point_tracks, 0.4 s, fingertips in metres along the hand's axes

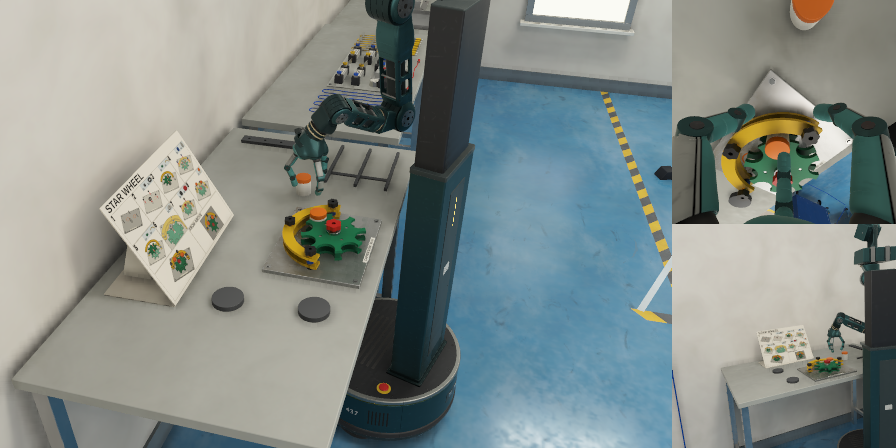R -72 -119 1845, -1 83 55, 100 6 -7, 78, tips 0 -47 152, 41 24 152, -41 24 153. Base. Camera 1053, 2 -83 -56
0: (309.8, 144.3, 1.779)
1: (293.5, 180.9, 1.848)
2: (327.1, 182.7, 1.842)
3 thumb: (0.000, -0.047, 0.152)
4 index: (0.041, 0.024, 0.152)
5 middle: (-0.041, 0.024, 0.153)
base: (0.000, 0.000, 0.000)

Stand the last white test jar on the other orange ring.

0: (307.0, 135.3, 1.817)
1: (292.2, 169.1, 1.898)
2: (322.6, 175.6, 1.868)
4 index: (0.041, 0.024, 0.153)
5 middle: (-0.041, 0.024, 0.152)
